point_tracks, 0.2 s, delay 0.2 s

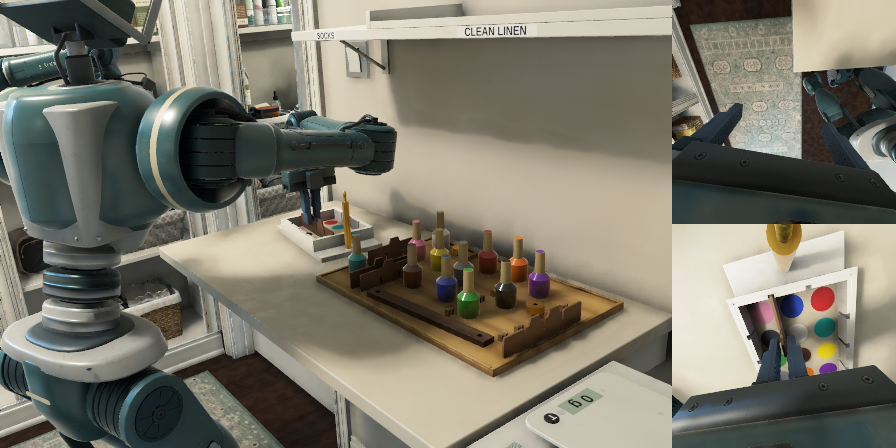R -53 -14 1424, 8 95 31, 90 -20 39, 11. L -474 -163 1391, 7 94 32, 30 28 -91, 110. Base. Camera 483, -8 -95 -32
0: (306.5, 164.6, 1.386)
1: (305.2, 218.0, 1.418)
2: (317.7, 215.3, 1.430)
10: (109.0, 93.7, 1.353)
11: (119.1, 154.3, 1.332)
12: (119.4, 143.9, 1.450)
base: (0.000, 0.000, 0.000)

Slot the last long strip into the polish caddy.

0: (306.1, 162.1, 1.384)
1: (303.2, 216.0, 1.414)
2: (318.7, 212.6, 1.429)
10: (109.0, 93.7, 1.353)
11: (119.1, 154.2, 1.332)
12: (119.5, 143.8, 1.450)
